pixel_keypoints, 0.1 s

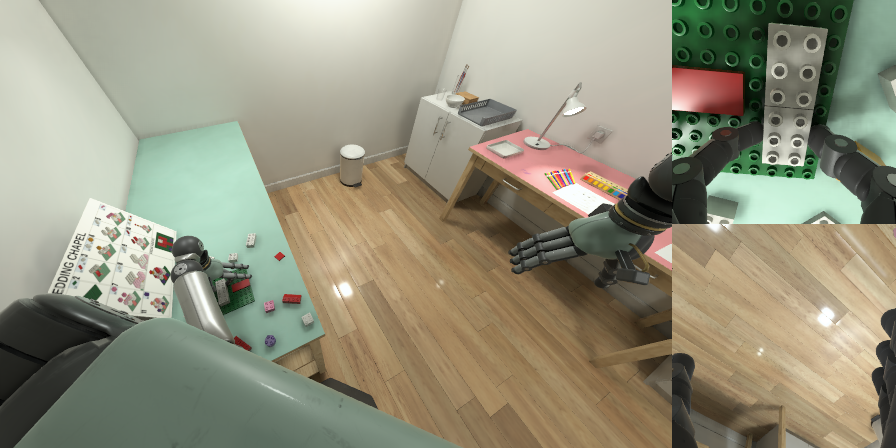R 448 92 449, 0 66 75, -94 -26 22, 126, tips 0 -75 145, 23 74 147, 0 74 147, -23 74 147. L -425 224 825, 1 65 76, -89 35 -29, 28, tips 0 25 145, 23 -104 128, 0 -21 146, -23 -104 128. Base. Head 20 49. Camera 799, 0 -66 -75

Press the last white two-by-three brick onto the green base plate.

R776511500764584500680551500 L370565500379592501389586498t500499500i500501501m500500499r500501501 B500500500
